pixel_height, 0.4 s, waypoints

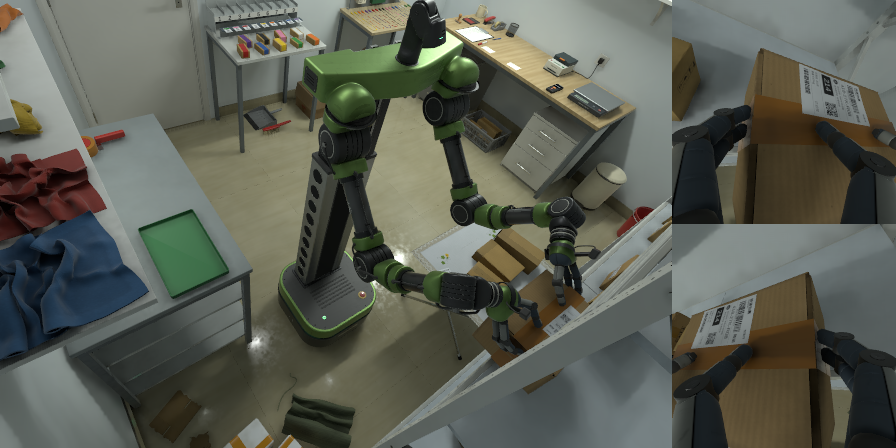R 597 787 349, 71 56 -43, -67 37 -64, 72, tips 0 -44 146, 12 42 147, -12 46 146. L 760 787 465, 19 56 -81, -82 -36 -44, 71, tips 0 44 145, 12 -42 146, -12 -46 146. Base. Camera 1333, 13 77 62, 99 -16 0

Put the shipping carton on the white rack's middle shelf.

R555375538501498498485t500500500i500486499m500458490 L592336538498502502485t500498501i500515498m500544490 B500500500
